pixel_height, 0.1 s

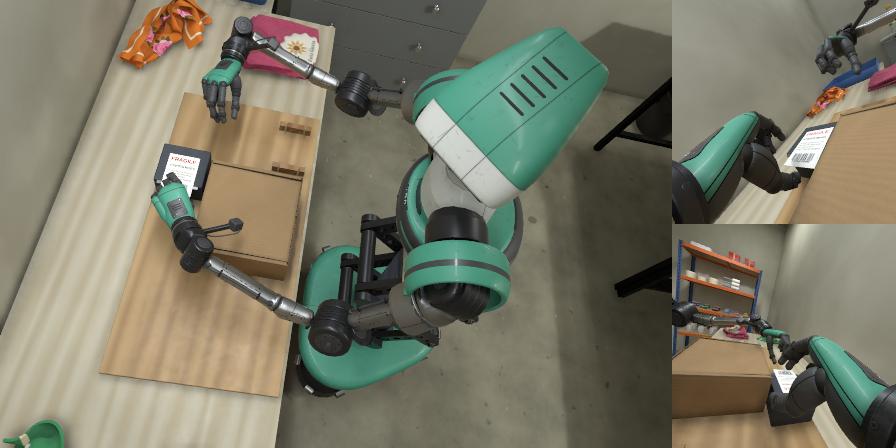R -70 1057 795, 11 71 -69, -49 -57 -66, 45, tips 15 17 124, 24 77 126, 6 77 125, -10 40 66, -21 39 59. L -171 1116 601, -21 78 59, 43 62 -66, 36, tips 15 -12 125, 15 -82 126, 6 -44 75, -10 -40 66, -21 -39 60. Base. Camera 1242, 17 88 44, 98 -19 0

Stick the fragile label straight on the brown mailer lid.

R226115183500500500499t499500500i500501500r500500500l500500500 L175190112500501500494t500495500i500504500m500499500r500500500l500500500 B500500500
